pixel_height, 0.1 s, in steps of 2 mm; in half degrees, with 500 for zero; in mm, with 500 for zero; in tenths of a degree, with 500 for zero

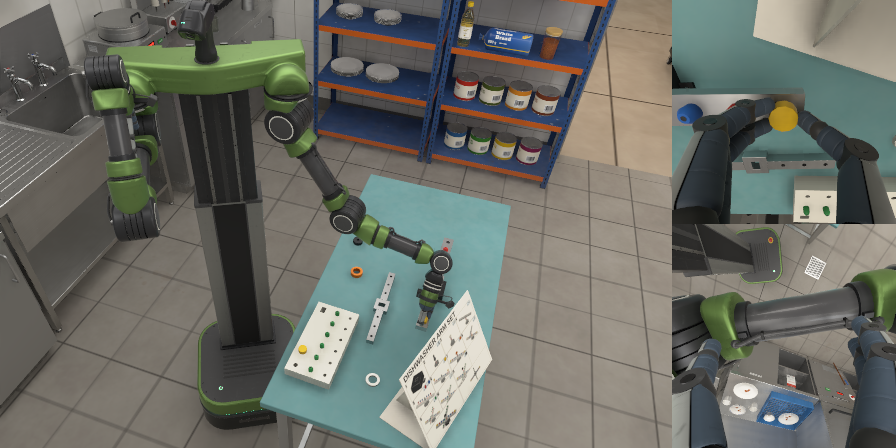R -503 792 1166, 0 100 0, 17 0 -98, 126, tips 0 -75 146, 12 74 147, -12 74 147. L 352 1501 1158, 0 100 2, -45 2 -89, 22, tips 0 21 145, 12 -17 147, -12 -18 146. Base. Camera 2451, 2 68 74, 100 -3 0

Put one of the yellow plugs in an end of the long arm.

R131139829500500500500 L423317475500575501484t500494498i500505498m500505498 B500500500
